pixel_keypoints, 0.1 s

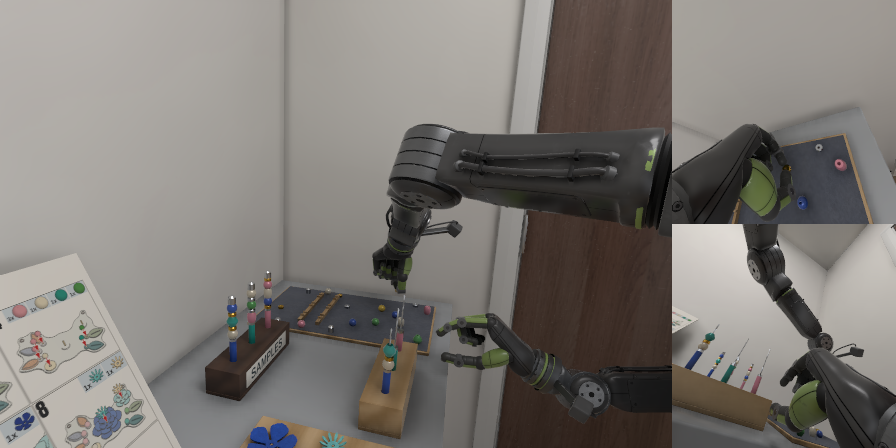R 190 205 707, -95 18 25, -18 -98 2, 15, tips 15 26 125, 15 68 125, 7 43 74, -10 40 66, -22 39 60. L 138 156 948, -4 98 20, 14 21 -97, 2, tips 18 -33 107, 19 -55 109, 6 -45 64, -10 -41 58, -22 -41 52. Base. Camera 404, 3 -98 -21

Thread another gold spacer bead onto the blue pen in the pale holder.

R683665500611690500607664500t500500500i500501501r500500500l500500500 L562517465559598468558594462t500498498i501505497m500500500r500500500l501501500 B500500500
